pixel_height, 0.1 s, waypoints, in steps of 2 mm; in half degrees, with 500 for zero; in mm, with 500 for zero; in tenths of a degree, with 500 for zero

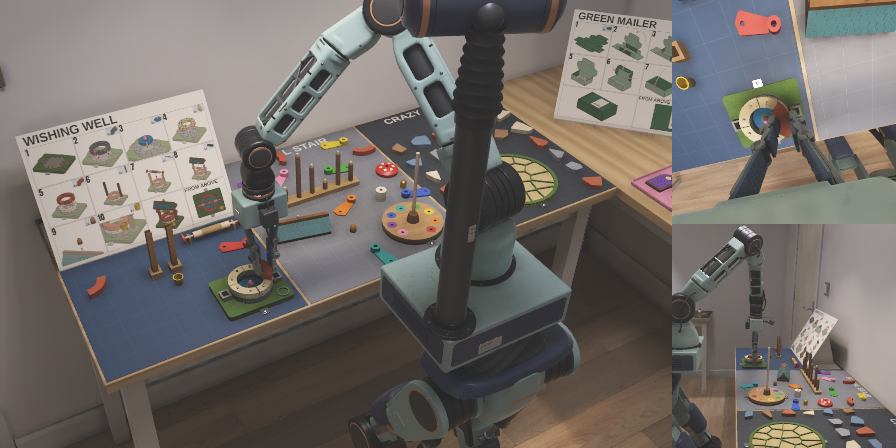R -148 1085 1245, 0 100 0, 87 0 50, 19. Base. Camera 1957, 0 62 78, 100 0 0

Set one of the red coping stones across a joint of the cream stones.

R264263434500499501481 B500500500
